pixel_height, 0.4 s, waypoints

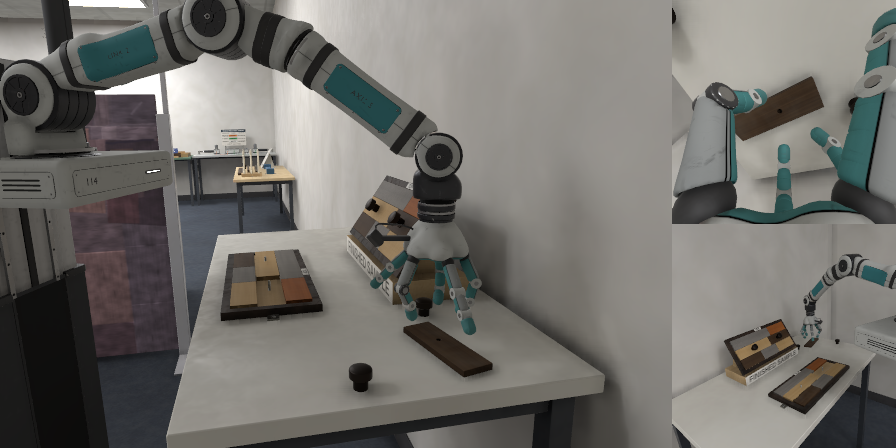R 158 296 714, -1 100 0, 85 1 52, 74, tips 0 -45 147, 113 -37 129, 26 36 147, -26 36 147, -112 -36 130. Base. Camera 364, 0 21 98, 100 2 0

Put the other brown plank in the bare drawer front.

R446322047500516499499t500500500i500500500m500499500r500500500l498499498 B500500500
